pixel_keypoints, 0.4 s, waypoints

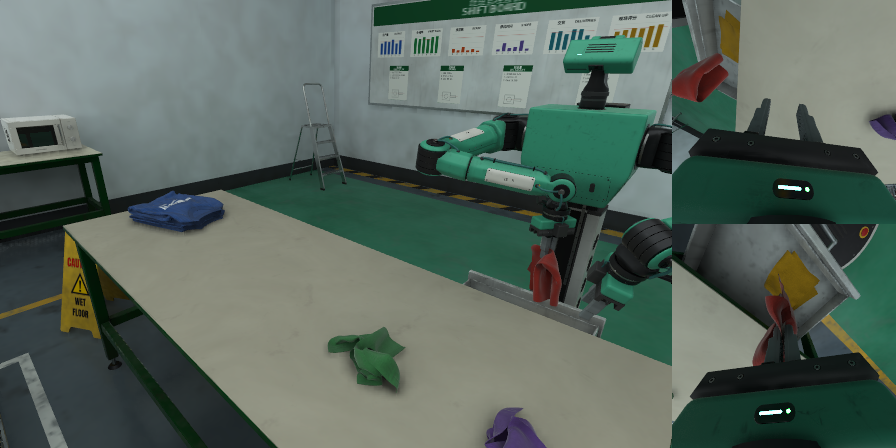R 626 93 1147, 0 93 37, 99 -6 13, 4. L 555 181 847, -10 70 71, -52 57 -64, 39. Base. Camera 1459, 0 -93 -37

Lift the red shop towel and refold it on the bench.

R707466492698523491700521495 L779572509734619531743597517 B500500500
